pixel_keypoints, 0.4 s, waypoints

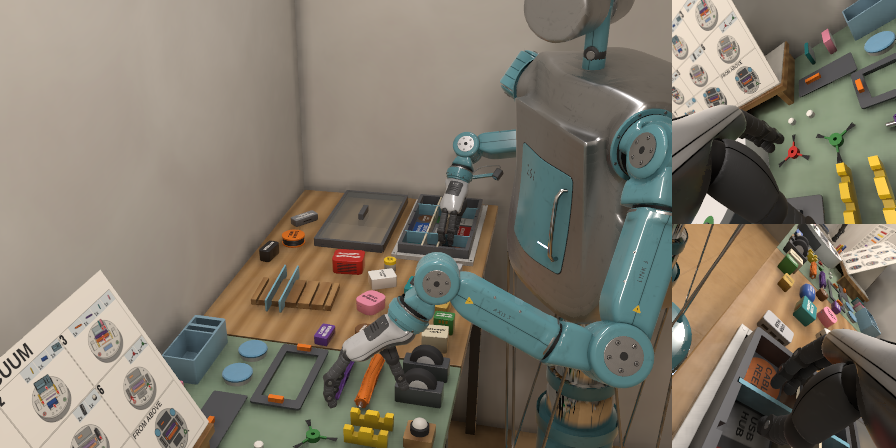R 284 29 1913, -4 91 42, -47 35 -81, 32, tips 15 25 124, 24 70 126, 7 74 124. L 50 262 1222, 3 90 43, 98 -12 18, 96, tips 15 12 123, 21 -106 124, 4 -106 125. Base. Camera 1668, -3 -90 -43

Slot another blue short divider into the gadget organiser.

R614435494614496496605509493t500500500i500498500m499503503 L529650500 B500501500
